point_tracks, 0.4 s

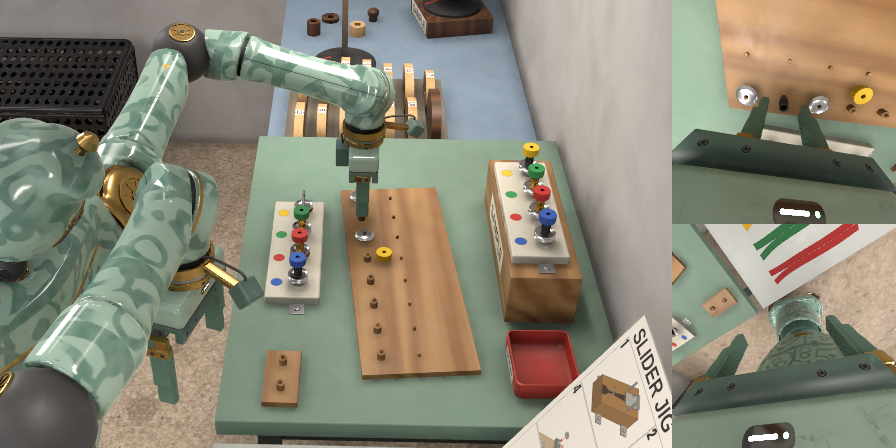R -161 147 1095, -1 79 61, -32 57 -75, 110. L 44 -40 1636, -1 79 61, -2 61 -79, 42. Base. Camera 1014, 1 -79 -61
0: (182.0, 272.2, 1.022)
1: (215.4, 316.2, 1.144)
2: (165.4, 394.5, 1.046)
10: (363.0, 138.8, 1.564)
11: (361.1, 210.2, 1.612)
12: (361.1, 188.6, 1.661)
base: (0.000, 0.000, 0.000)

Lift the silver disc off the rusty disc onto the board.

0: (181.8, 272.2, 1.022)
1: (215.2, 316.3, 1.144)
2: (165.1, 394.6, 1.046)
10: (327.2, 113.0, 1.540)
11: (326.5, 186.3, 1.588)
12: (327.5, 165.1, 1.637)
